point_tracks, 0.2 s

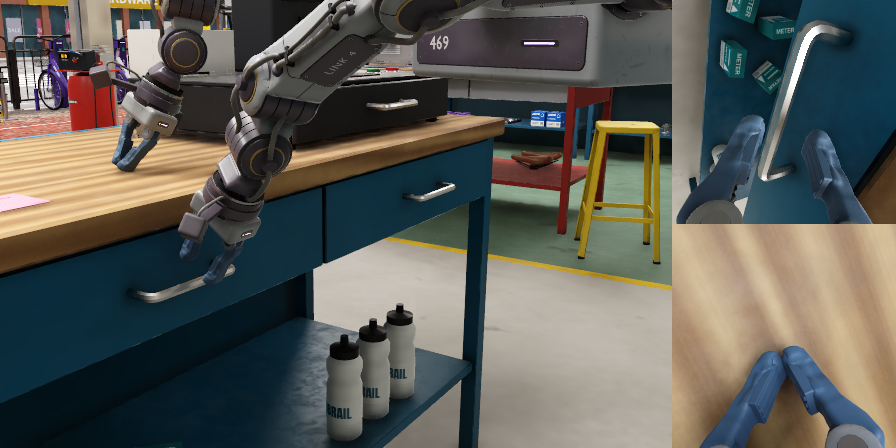R -300 -90 1036, -50 85 17, -66 -50 56, 0. L -162 45 887, -43 75 51, -70 -63 33, 28. Base. Camera 1065, 0 -97 -25
0: (162.2, 85.5, 1.016)
1: (127.3, 163.2, 1.031)
2: (120.3, 156.8, 1.042)
10: (238.1, 184.0, 0.826)
11: (189.5, 247.5, 0.895)
12: (214.9, 273.2, 0.879)
base: (0.000, 0.000, 0.000)

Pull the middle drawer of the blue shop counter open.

0: (162.3, 88.3, 1.016)
1: (127.5, 166.0, 1.032)
2: (120.5, 159.6, 1.043)
10: (228.3, 205.9, 0.844)
11: (181.3, 266.5, 0.913)
12: (205.9, 292.0, 0.896)
